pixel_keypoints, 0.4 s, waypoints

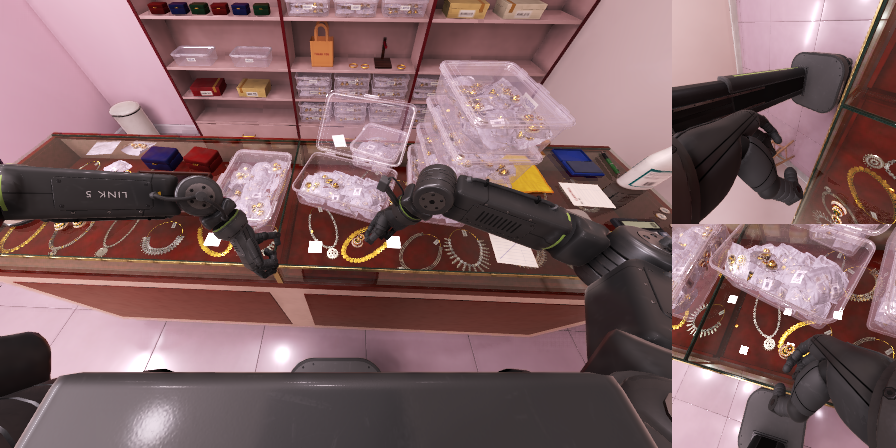R 71 39 537, -59 76 27, 11 -26 96, 9, tips 14 24 90, 15 55 92, 5 37 62, -8 33 55, -18 32 50. L -126 68 506, 71 11 70, 6 -99 10, 23, tips 13 -15 90, 13 -64 91, 6 -37 63, -8 -34 55, -18 -33 50. Head 0 54. Camera 1452, 0 -58 -82

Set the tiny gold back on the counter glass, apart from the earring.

R537451479514520523514511517t500500500i500500501m500500500r500500500l500500500 L368558492429540497425573502t500500500i500500500m500500500r500501499l500500499
